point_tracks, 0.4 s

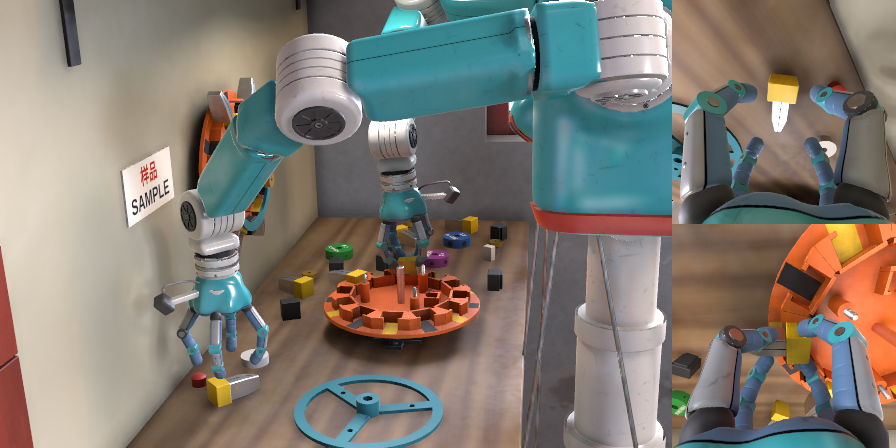R 128 57 1525, 16 95 29, -86 27 -44, 34, tips 0 -17 122, 26 0 123, 0 31 123, -24 0 122. L -156 187 1229, 5 96 29, -100 3 7, 67, tips 0 40 124, 41 0 123, 0 -40 123, -41 0 123. Base. Camera 592, -5 -96 -29
0: (399.4, 190.0, 1.491)
1: (421.2, 251.2, 1.537)
2: (395.7, 260.2, 1.513)
3: (0.000, -0.017, 0.122)
4: (0.026, 0.000, 0.123)
5: (0.000, 0.031, 0.123)
6: (-0.024, 0.000, 0.122)
10: (217.1, 275.6, 1.194)
11: (194.0, 356.0, 1.232)
12: (255.1, 355.1, 1.226)
13: (0.000, 0.040, 0.124)
14: (0.041, 0.000, 0.123)
15: (0.000, -0.040, 0.123)
16: (-0.041, 0.000, 0.123)
base: (0.000, 0.000, 0.000)

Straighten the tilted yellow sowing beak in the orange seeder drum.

0: (404.1, 191.4, 1.489)
1: (419.3, 254.4, 1.534)
2: (400.7, 260.2, 1.517)
3: (0.000, -0.008, 0.118)
4: (0.011, 0.000, 0.117)
5: (-0.002, 0.015, 0.118)
6: (-0.009, 0.001, 0.116)
10: (216.9, 275.7, 1.194)
11: (193.8, 356.1, 1.232)
12: (255.0, 355.1, 1.226)
15: (0.000, -0.041, 0.123)
